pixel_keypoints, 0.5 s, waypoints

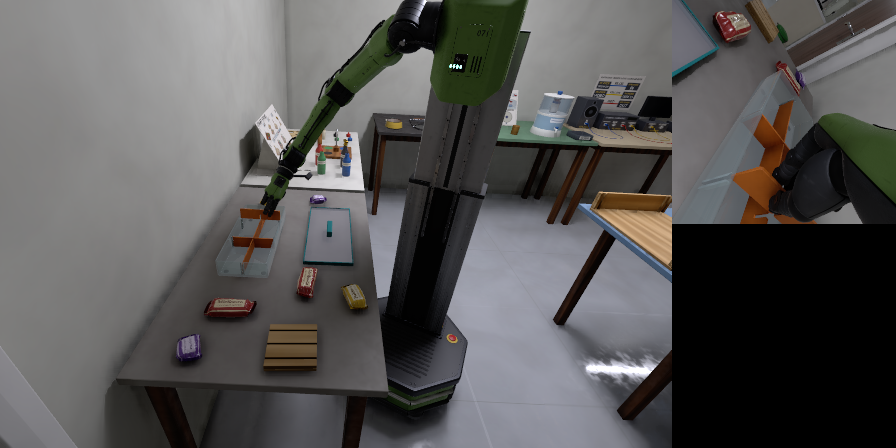R -246 -45 1188, -49 76 44, -11 44 -89, 0, tips 15 39 125, 25 52 126, 7 54 125, -10 41 60. Base. Camera 1433, 5 -85 -53

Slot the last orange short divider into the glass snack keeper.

R447443505434480508431485500t501508498i499496499m500496498r500500500 B500500500
